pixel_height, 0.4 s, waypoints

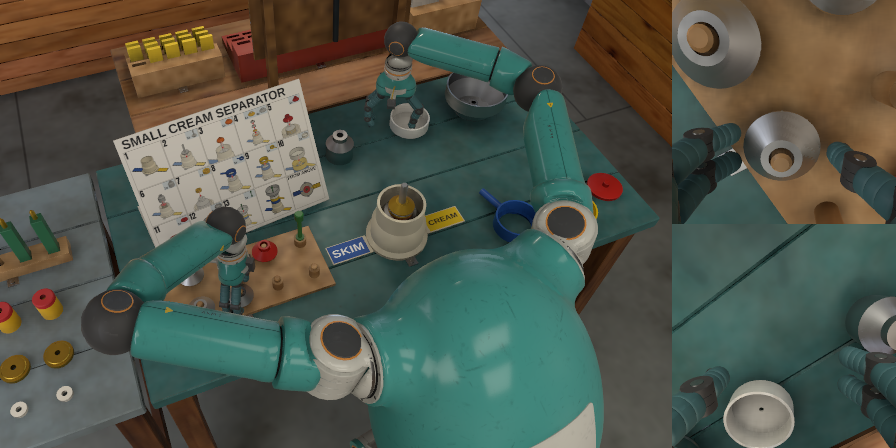R 154 1050 1098, 1 100 0, -99 1 16, 80, tips 0 -49 145, 12 48 146, -12 48 147. L -183 1151 676, 0 100 -1, 18 1 98, 62, tips 0 40 146, 12 -39 146, -12 -39 146. Base. Camera 1174, 1 80 60, 100 -2 0

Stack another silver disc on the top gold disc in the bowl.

R391120124500500500501t500500500i500500500m500500500 L239292020500500500493t500496500i500502500m500502500 B500500500
